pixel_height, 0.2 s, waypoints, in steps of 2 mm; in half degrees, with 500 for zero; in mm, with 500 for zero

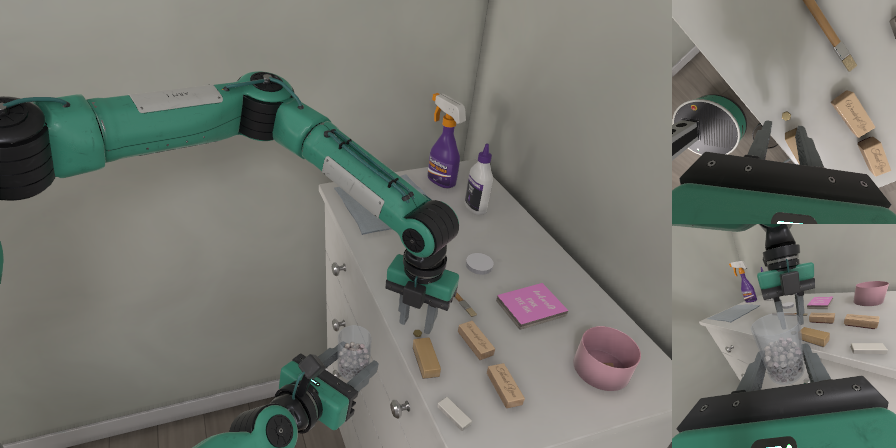R 30 698 557, 61 21 76, 78 0 -63, 51. L 142 721 661, 0 100 0, 88 0 -47, 36. Camera 1715, 0 61 79, 100 0 0

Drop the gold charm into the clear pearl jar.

R354358508500501500490 L416320496500501500494
